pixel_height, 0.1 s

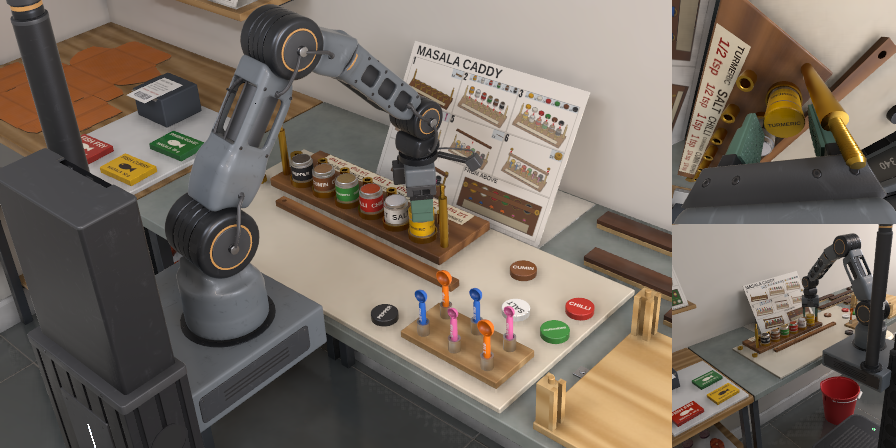R 67 996 1558, 1 100 0, 0 0 -100, 56. Base. Camera 1096, -5 55 83, 100 9 0

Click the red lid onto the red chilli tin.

R420186141500500500500 B500500500
